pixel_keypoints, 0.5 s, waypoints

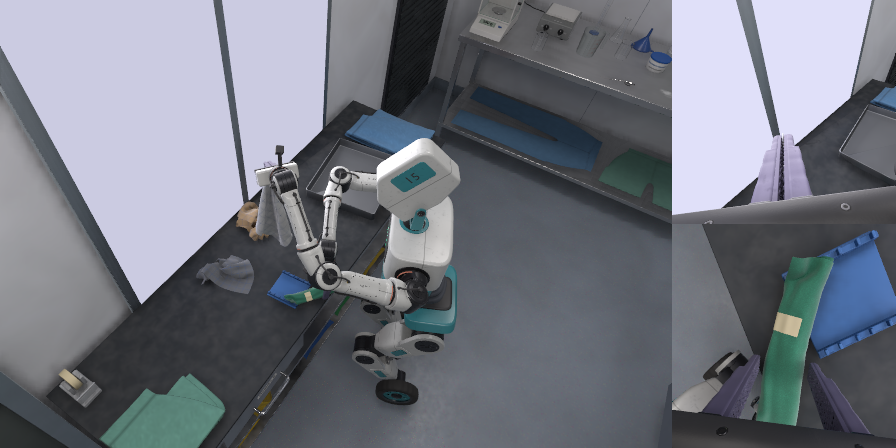R -58 256 1858, -11 65 75, -48 -70 53, 66. L -230 -199 1596, -32 -30 90, 94 -24 25, 3. Base. Camera 1639, 6 -62 -78

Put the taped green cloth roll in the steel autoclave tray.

R487571504490609504479585504 L439422500433411499430412500 B500500500
